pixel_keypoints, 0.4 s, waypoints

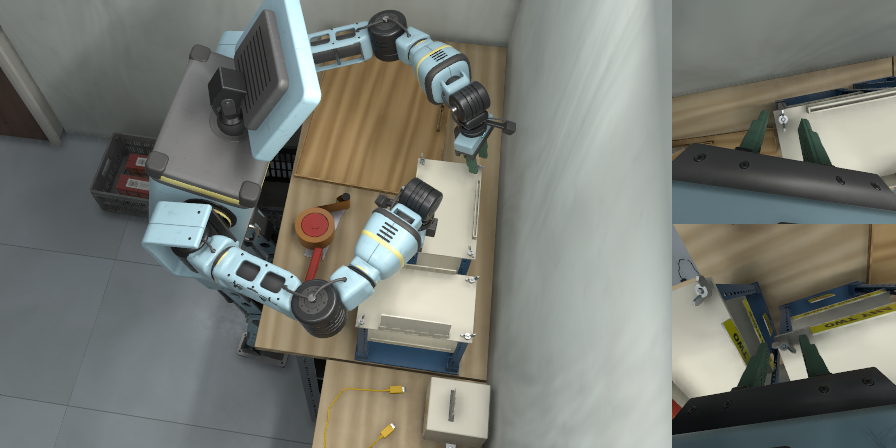R 179 44 1667, 2 46 89, 23 -87 44, 42. L 347 -153 1749, 25 57 78, -53 76 -38, 42. Base. Camera 1778, -2 -46 -89

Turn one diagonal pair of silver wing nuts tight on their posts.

R580492501574545501577509501 L640367492645420499636391501 B500500500
